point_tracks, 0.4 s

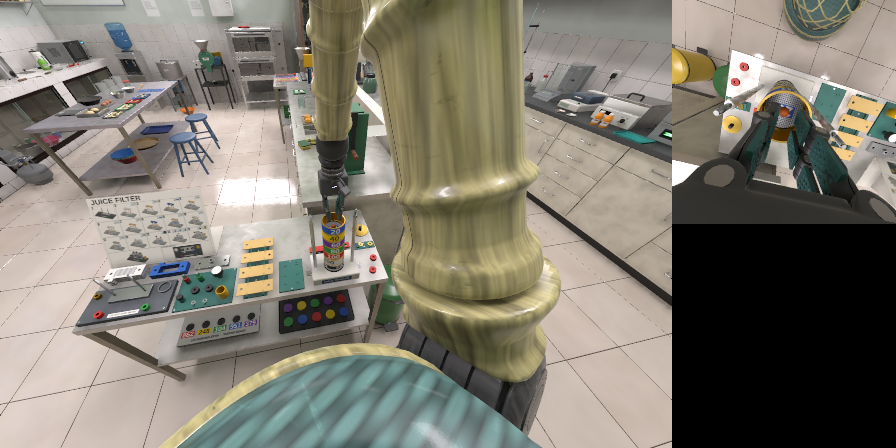R -9 -38 730, 0 72 69, -98 13 -13, 22. Base. Head -41 44. Camera 803, 0 -72 -69
0: (331.8, 179.7, 0.647)
1: (338.6, 210.4, 0.733)
2: (325.9, 212.0, 0.728)
base: (0.000, 0.000, 0.000)
head: (-0.711, 0.768)

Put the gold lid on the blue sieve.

0: (334.8, 167.7, 0.683)
1: (341.0, 198.4, 0.769)
2: (328.9, 199.8, 0.763)
